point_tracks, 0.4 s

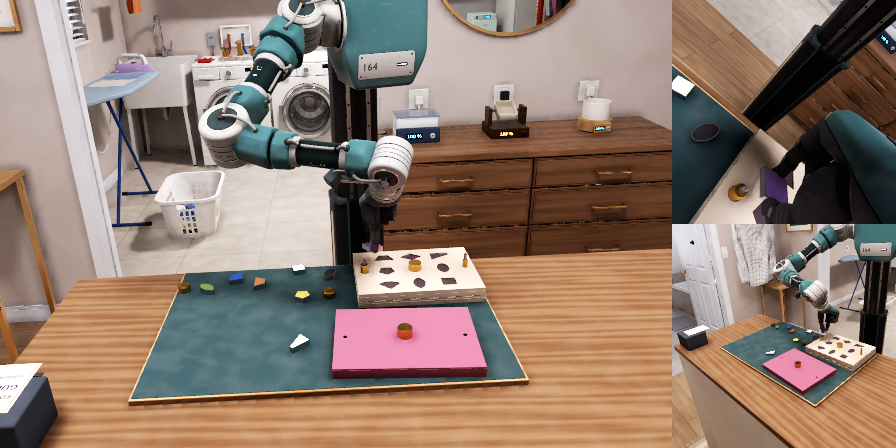R 74 35 1207, 4 92 38, -14 -37 92, 13, tips 15 25 124, 15 61 126, 7 45 62, -10 43 56, -22 42 51. Base. Camera 1495, -4 -92 -39
0: (370.5, 184.3, 1.161)
1: (372.9, 243.8, 1.192)
2: (369.8, 237.4, 1.221)
3: (0.015, 0.025, 0.124)
4: (0.015, 0.061, 0.126)
5: (0.007, 0.045, 0.062)
6: (-0.010, 0.043, 0.056)
7: (-0.022, 0.042, 0.051)
base: (0.000, 0.000, 0.000)

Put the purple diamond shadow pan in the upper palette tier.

0: (405.1, 182.2, 1.207)
1: (407.6, 237.9, 1.246)
2: (401.8, 234.7, 1.262)
3: (0.016, 0.035, 0.122)
4: (0.017, 0.051, 0.123)
6: (-0.010, 0.044, 0.056)
